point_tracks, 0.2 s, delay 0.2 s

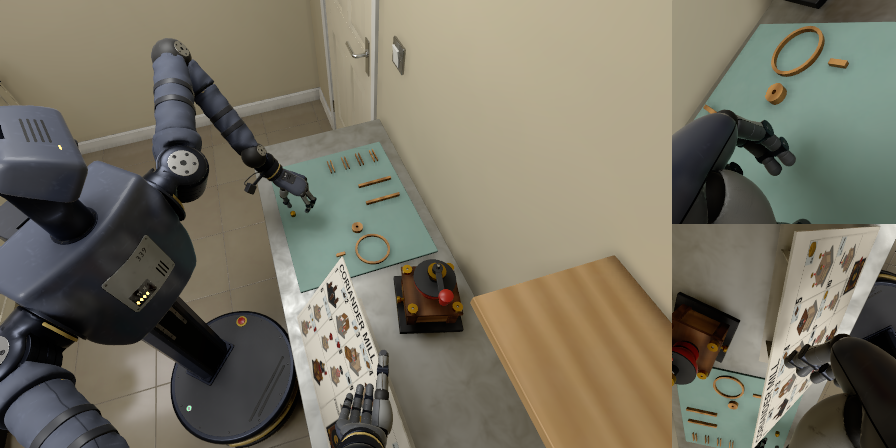R 71 248 609, 18 -65 74, -3 74 67, 96, tips 15 -12 123, 21 106 124, 4 106 125, -13 107 122, -28 104 102. L -120 -57 1197, 8 57 82, -97 -15 19, 45, tips 14 -16 125, 24 -77 125, 7 -77 125, -10 -40 66, -21 -39 60. Base. Camera 1019, -7 -57 -82
0: (369.9, 457.6, 0.521)
1: (382.4, 357.6, 0.570)
2: (374.9, 391.3, 0.648)
3: (0.015, -0.012, 0.123)
4: (0.021, 0.106, 0.124)
5: (0.004, 0.106, 0.125)
6: (-0.013, 0.107, 0.122)
7: (-0.028, 0.104, 0.102)
10: (290.9, 180.2, 1.099)
11: (287.8, 203.8, 1.203)
12: (307.3, 206.6, 1.191)
13: (0.014, -0.016, 0.125)
14: (0.024, -0.077, 0.125)
15: (0.007, -0.077, 0.125)
16: (-0.010, -0.040, 0.066)
17: (-0.021, -0.039, 0.060)
base: (0.000, 0.000, 0.000)

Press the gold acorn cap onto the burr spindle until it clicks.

0: (369.9, 458.0, 0.521)
1: (382.5, 357.9, 0.570)
2: (375.0, 391.7, 0.648)
10: (283.8, 181.9, 1.134)
11: (281.1, 204.6, 1.238)
12: (299.9, 207.4, 1.226)
13: (0.015, -0.016, 0.124)
